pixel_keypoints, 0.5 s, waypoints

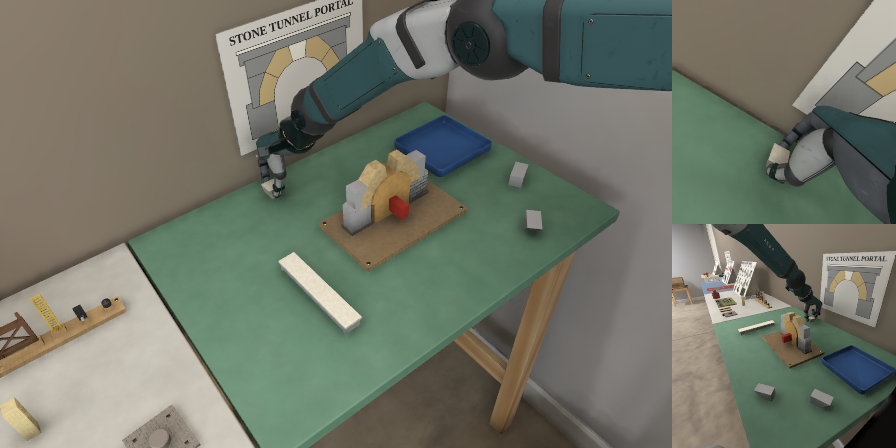R -123 -75 1013, -10 78 61, -51 -57 64, 13, tips 15 26 124, 15 65 126, 6 44 69. Base. Camera 655, -5 -73 -69

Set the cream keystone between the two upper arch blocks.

R423314434451402446442400437t500505499i501495499m500500500 B500500500
